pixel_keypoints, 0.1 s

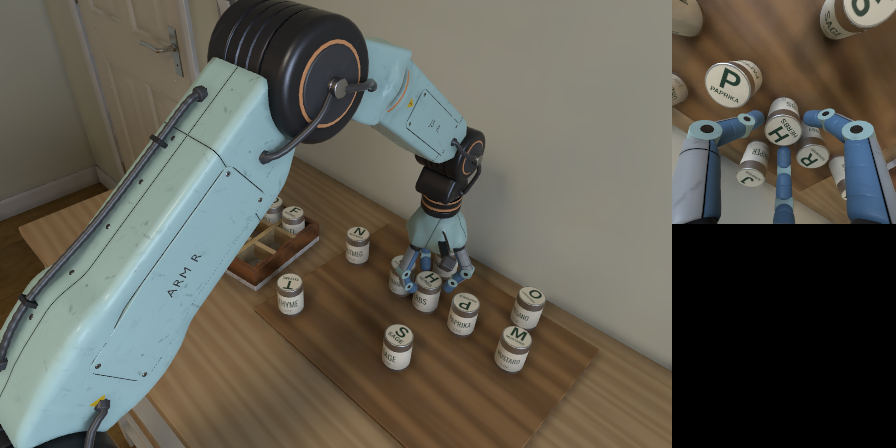R 157 91 860, 0 78 62, -87 -31 39, 51, tips 0 -34 146, 29 17 146, -29 17 146. Base. Camera 678, 1 -78 -62

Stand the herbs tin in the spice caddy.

R600499503609592504573571502t500500500i500500500m500500500 B500500500
